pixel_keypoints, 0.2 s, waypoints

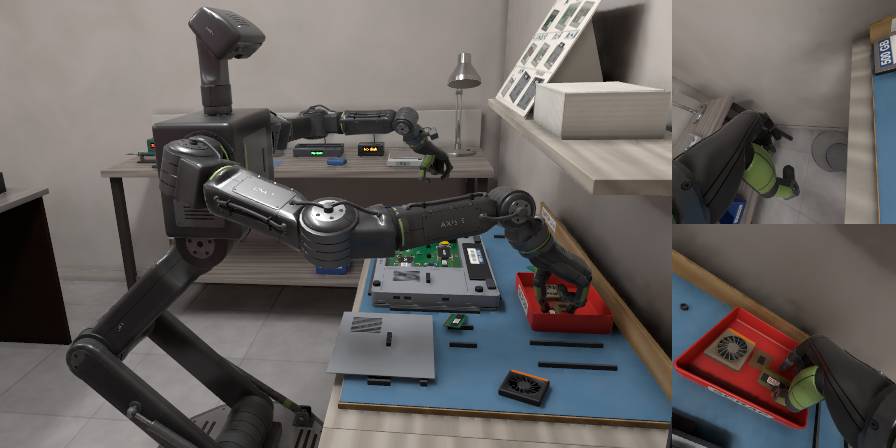R 394 146 965, 4 90 43, 99 2 -15, 15, tips 15 26 124, 15 68 125, 6 43 74, -10 41 66, -22 39 60. L 304 -127 1674, 3 95 31, -86 18 -48, 27, tips 16 -17 107, 17 -76 108, 6 -43 74, -10 -40 66, -21 -39 59. Base. Camera 485, -3 -95 -31

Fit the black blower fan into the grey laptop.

R730511491705601493737603490t500483500i499518500m500500500r500500500l500500499 L598379500t500500500i500500500m500500500r500500500l500500499 B500500500
